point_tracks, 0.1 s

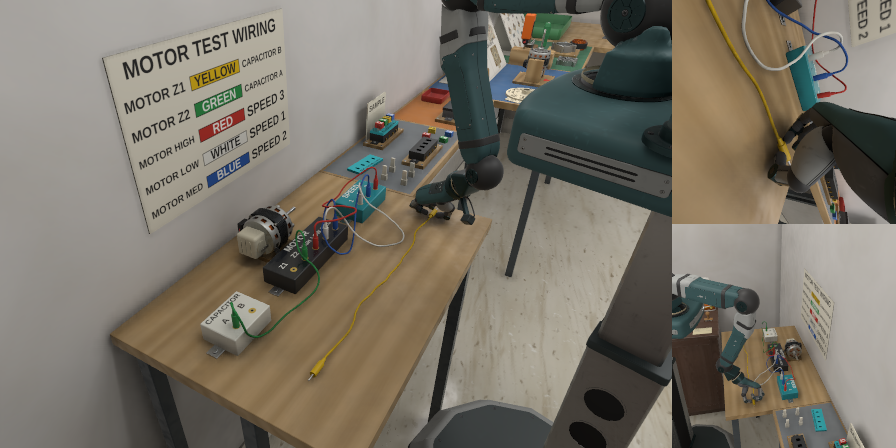R 243 -22 1199, 21 49 85, -90 -25 37, 8, tips 17 30 106, 18 63 107, 6 43 74. Camera 1492, 0 -83 -56
0: (429.7, 187.9, 1.097)
1: (436.8, 215.7, 1.193)
2: (426.1, 213.0, 1.204)
3: (0.017, 0.030, 0.106)
4: (0.018, 0.063, 0.107)
5: (0.006, 0.043, 0.074)

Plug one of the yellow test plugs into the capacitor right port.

0: (429.7, 188.5, 1.097)
1: (436.3, 216.1, 1.194)
2: (427.0, 213.8, 1.203)
3: (0.017, 0.036, 0.107)
4: (0.018, 0.059, 0.108)
